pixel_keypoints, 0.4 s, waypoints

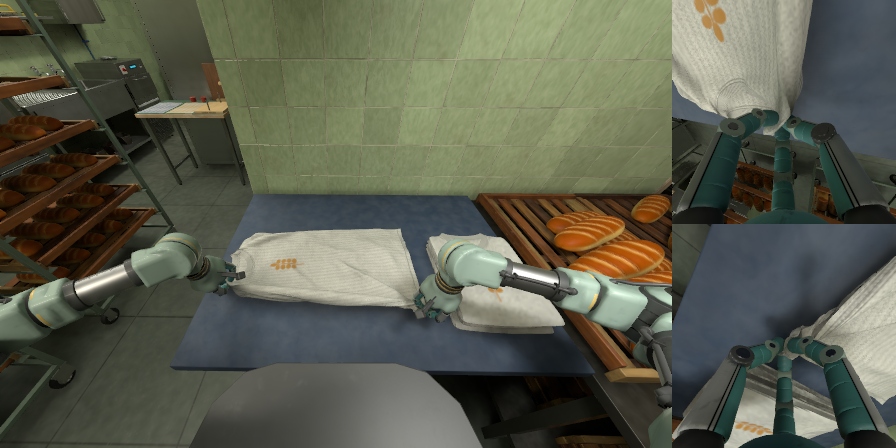R 255 237 619, 0 69 73, -17 -72 68, 4, tips 0 -6 147, 8 8 147, -10 7 146. L -328 176 666, 0 47 88, 42 80 -43, 1, tips 0 4 147, 13 -8 147, -4 -5 149. Base. Head 0 42. Camera 652, 0 -74 -67

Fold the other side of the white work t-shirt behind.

R604615506593656491588638503t500518489i481485485m520488487 L369584500390609493388591504t500481488i479513486m526516480 B500500500
